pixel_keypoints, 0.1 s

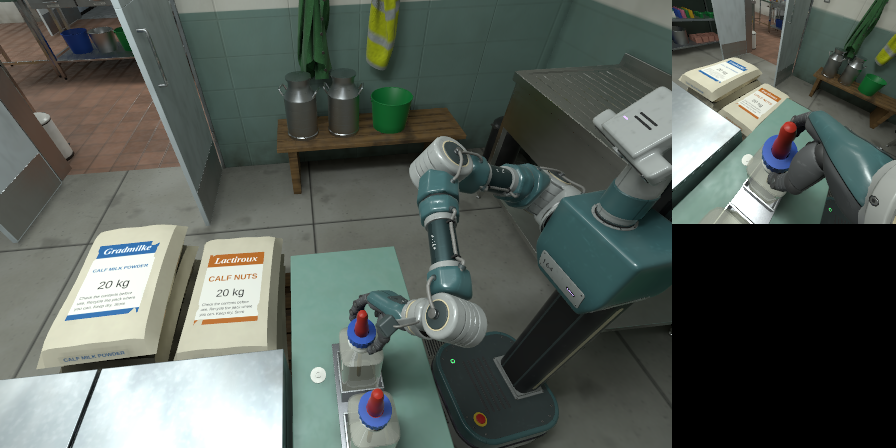R 56 216 678, -37 74 57, -34 -67 66, 58, tips 14 11 124, 24 84 126, 6 83 125, -10 42 56, -22 42 51. Camera 890, -2 -70 -71

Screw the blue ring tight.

R547593519541681506513636498t501496500i500503500m500504500r501498504l500498505
